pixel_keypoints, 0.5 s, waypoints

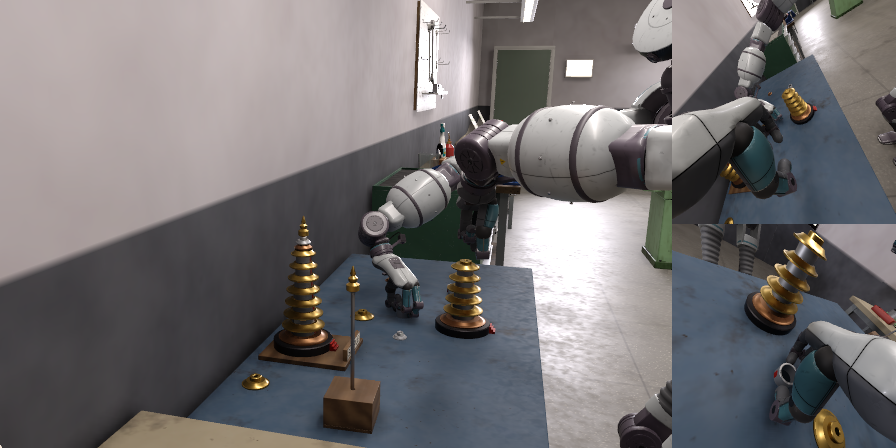R 181 249 1702, 1 98 18, 49 16 -86, 26, tips 24 26 133, 25 90 135, 9 54 93. L 275 62 1230, -1 97 24, 0 24 -97, 19, tips 24 -31 133, 25 -86 135, 9 -54 92. Base. Camera 603, 1 -98 -21

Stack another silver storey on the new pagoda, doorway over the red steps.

R565571500561632498569637502t500504500i500494500m500500499 L642456500640550498635540502t500500500i500500500m500500500 B500500500
